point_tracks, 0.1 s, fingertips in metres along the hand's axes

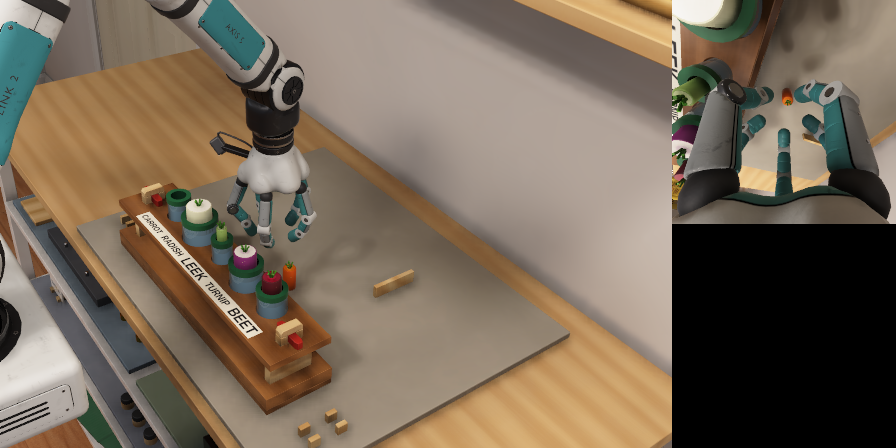R -96 4 1281, -4 79 61, 99 -6 13, 50, tips 0 -33 147, 32 -11 147, 20 26 147, -19 27 146, -31 -10 146. Base. Camera 1729, 4 -82 -58
0: (272.5, 160.7, 1.208)
1: (250.6, 226.6, 1.276)
2: (295.7, 224.0, 1.286)
3 thumb: (0.000, -0.033, 0.147)
4 index: (0.032, -0.011, 0.147)
5 middle: (0.020, 0.026, 0.147)
6 ring: (-0.019, 0.027, 0.146)
7 little: (-0.031, -0.010, 0.146)
base: (0.000, 0.000, 0.000)

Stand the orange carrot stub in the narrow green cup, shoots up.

0: (285.9, 184.9, 1.229)
1: (264.5, 247.7, 1.299)
2: (308.9, 245.1, 1.307)
4 index: (0.033, -0.011, 0.147)
5 middle: (0.020, 0.027, 0.147)
7 little: (-0.031, -0.011, 0.146)
